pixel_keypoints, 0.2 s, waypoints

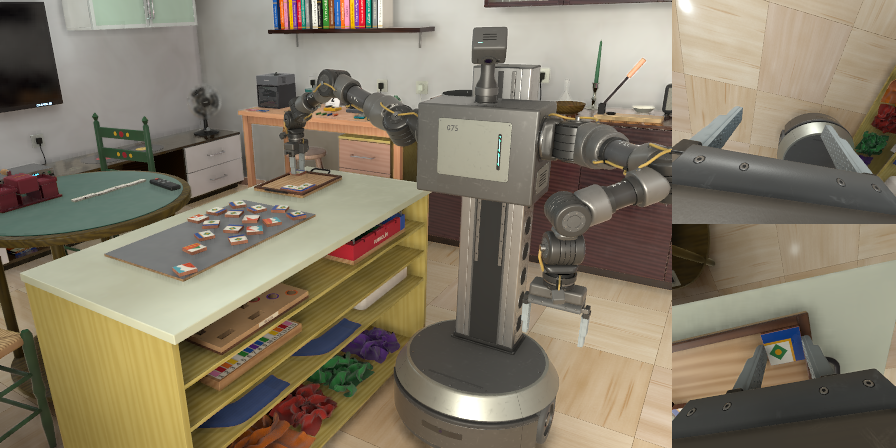R -158 -226 2382, 3 94 34, 52 -31 79, 49. L 488 246 1291, 3 94 35, -83 -17 54, 110. Base. Camera 1375, -3 -94 -34

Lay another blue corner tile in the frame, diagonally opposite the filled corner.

R460375500455422498467415502 L720589500 B500500500
